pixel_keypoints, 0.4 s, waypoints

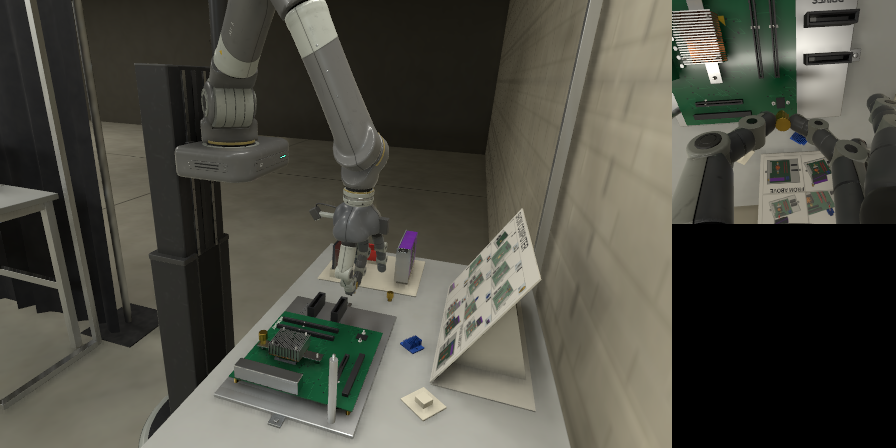R 38 119 862, -3 92 38, 42 -33 84, 13, tips 0 -21 176, 30 99 175, 0 15 178, -30 95 176. Base. Camera 566, 3 -94 -34

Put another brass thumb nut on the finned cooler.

R491554422489639433490630424t500507498i500500500m500490497r500500500 B500500500
